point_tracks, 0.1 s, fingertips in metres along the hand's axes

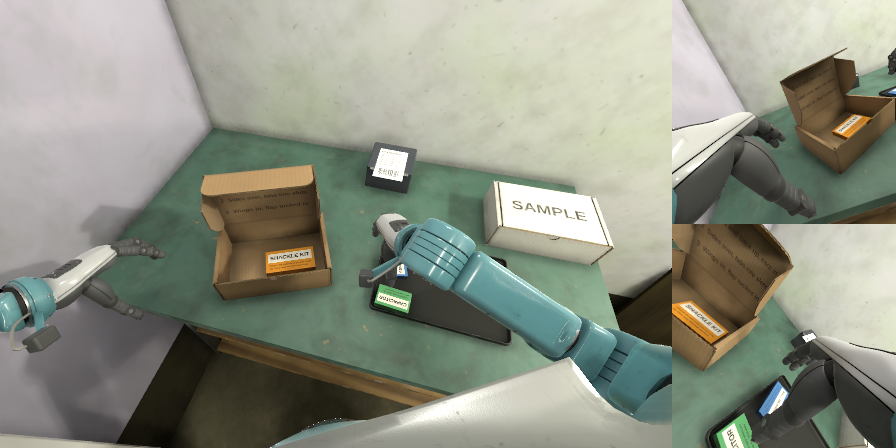R 94 60 592, -1 56 83, -12 -83 55, 93, tips 15 -7 124, 21 101 125, 4 101 125. L -330 101 531, 38 42 82, -7 90 -42, 90, tips 15 6 124, 21 -100 126, 4 -99 126. Base. Head -15 52. Camera 615, 0 -62 -79
0: (394.2, 218.7, 0.493)
1: (389.8, 280.9, 0.561)
2: (377.7, 229.5, 0.623)
3 thumb: (0.015, -0.007, 0.124)
4 index: (0.021, 0.101, 0.125)
5 middle: (0.004, 0.101, 0.125)
10: (69.1, 259.4, 0.432)
11: (134.3, 313.9, 0.507)
12: (155.2, 251.4, 0.554)
13 thumb: (0.015, 0.006, 0.124)
14 index: (0.021, -0.100, 0.126)
15 middle: (0.004, -0.099, 0.126)
base: (0.000, 0.000, 0.000)
head: (-0.260, 0.907)

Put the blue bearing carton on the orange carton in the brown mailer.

0: (405.1, 213.4, 0.523)
1: (398.7, 274.8, 0.588)
2: (390.2, 226.7, 0.654)
4 index: (0.021, 0.100, 0.125)
10: (69.3, 259.3, 0.432)
11: (134.3, 313.9, 0.508)
12: (155.3, 251.4, 0.554)
13 thumb: (0.015, 0.006, 0.125)
14 index: (0.021, -0.099, 0.126)
